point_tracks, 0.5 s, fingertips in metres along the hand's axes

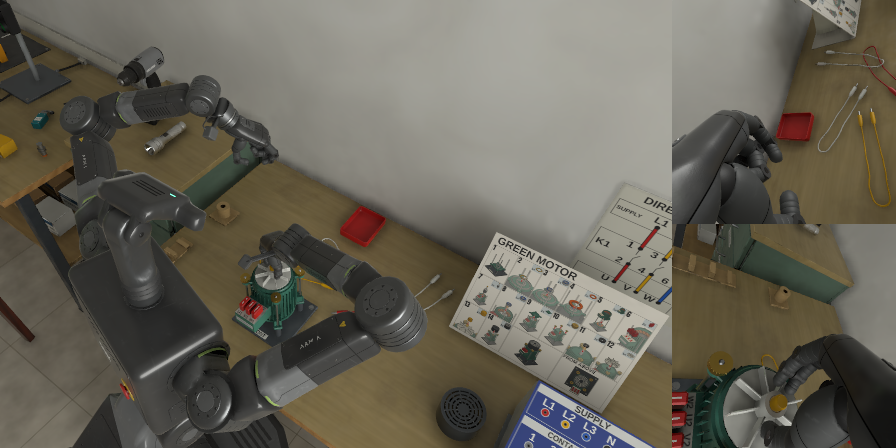R -154 105 1247, -5 66 75, -43 -69 58, 35, tips 16 22 124, 24 72 125, 6 71 125, -10 41 63, -22 40 56. L -204 -150 1286, -5 66 75, -99 4 -10, 18, tips 17 -24 106, 17 -70 108, 6 -44 74, -10 -40 66, -21 -39 60. Base. Camera 1225, 5 -66 -75
0: (270.2, 234.4, 1.157)
1: (276.4, 274.2, 1.231)
2: (268.5, 257.8, 1.262)
3 thumb: (0.016, 0.022, 0.124)
4 index: (0.024, 0.072, 0.125)
5 middle: (0.006, 0.071, 0.125)
6 ring: (-0.010, 0.041, 0.063)
7 little: (-0.022, 0.040, 0.056)
10: (251.5, 125.5, 1.197)
11: (247.1, 163.9, 1.284)
12: (262.2, 163.6, 1.288)
13 thumb: (0.017, -0.024, 0.106)
14 index: (0.017, -0.070, 0.108)
15 middle: (0.006, -0.044, 0.074)
16 ring: (-0.010, -0.040, 0.066)
17 little: (-0.021, -0.039, 0.060)
base: (0.000, 0.000, 0.000)

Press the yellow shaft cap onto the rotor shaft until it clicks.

0: (270.3, 230.4, 1.147)
1: (276.4, 270.7, 1.221)
2: (268.6, 254.4, 1.252)
3 thumb: (0.015, 0.022, 0.124)
4 index: (0.024, 0.071, 0.125)
6 ring: (-0.010, 0.040, 0.066)
7 little: (-0.021, 0.039, 0.059)
17 little: (-0.021, -0.039, 0.059)
